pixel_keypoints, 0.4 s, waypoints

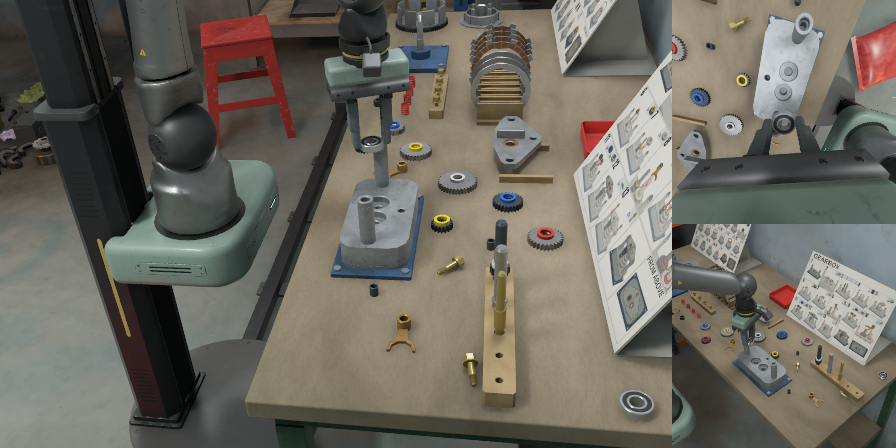R 51 -128 1094, 9 83 55, -98 16 -9, 33. Camera 638, -9 -83 -55

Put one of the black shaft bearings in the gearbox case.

R534320513545428511531432513
